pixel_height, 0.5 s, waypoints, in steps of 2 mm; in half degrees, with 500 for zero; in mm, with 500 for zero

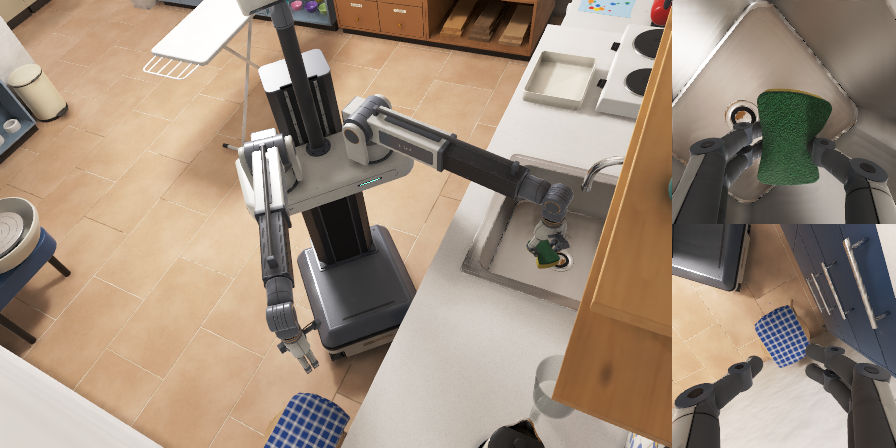R -330 1358 599, 0 100 0, 59 0 -81, 43, tips 0 -31 146, 12 30 147, -12 30 147. L 400 1423 919, 0 100 0, -97 0 -25, 31, tips 0 27 146, 12 -22 147, -12 -22 147. Camera 2336, -14 78 61, 98 17 0

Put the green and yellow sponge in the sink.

R302368474499531500501t500500500i500500500m500500500 L539270396500500500484t500490498i500508498m500509498
